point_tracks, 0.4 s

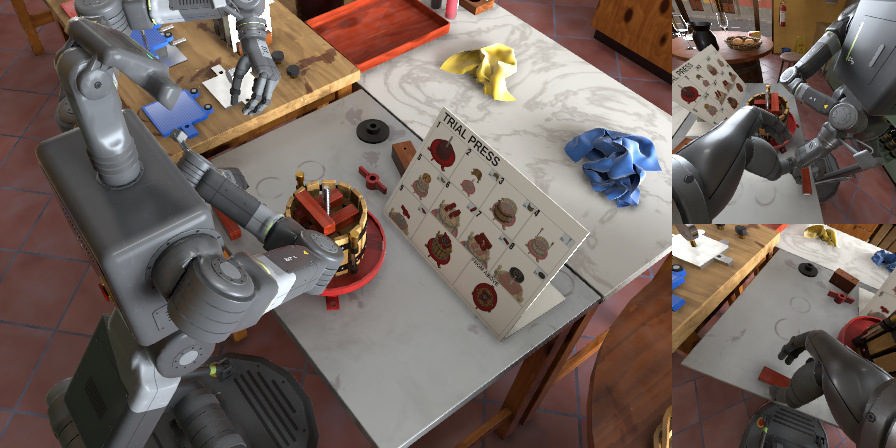R -268 -66 1480, -32 43 84, 81 -33 47, 42, tips 15 18 124, 24 75 125, 7 76 125, -10 40 66, -21 39 60. L -197 -253 1344, -42 86 30, -75 -51 42, 27, tips 15 -25 125, 24 -68 126, 6 -68 126, -10 -40 66, -22 -39 59. Base. Camera 1185, 0 -63 -78
0: (228.6, 168.4, 1.379)
1: (207.4, 198.7, 1.465)
2: (231.5, 190.4, 1.495)
3: (0.015, 0.018, 0.124)
4: (0.024, 0.075, 0.125)
5: (0.007, 0.076, 0.125)
6: (-0.010, 0.040, 0.066)
7: (-0.021, 0.039, 0.060)
10: (263.7, 49.6, 1.309)
11: (233.8, 98.1, 1.354)
12: (249.2, 107.9, 1.334)
13: (0.015, -0.025, 0.125)
14: (0.024, -0.068, 0.126)
15: (0.006, -0.068, 0.126)
16: (-0.010, -0.040, 0.066)
17: (-0.022, -0.039, 0.059)
base: (0.000, 0.000, 0.000)

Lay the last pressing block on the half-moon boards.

0: (228.7, 168.5, 1.379)
1: (207.5, 198.7, 1.466)
2: (231.5, 190.5, 1.495)
5: (0.006, 0.075, 0.125)
10: (262.9, 48.6, 1.314)
11: (232.6, 97.4, 1.355)
12: (248.6, 106.8, 1.336)
13: (0.014, -0.025, 0.125)
14: (0.024, -0.067, 0.126)
15: (0.006, -0.067, 0.126)
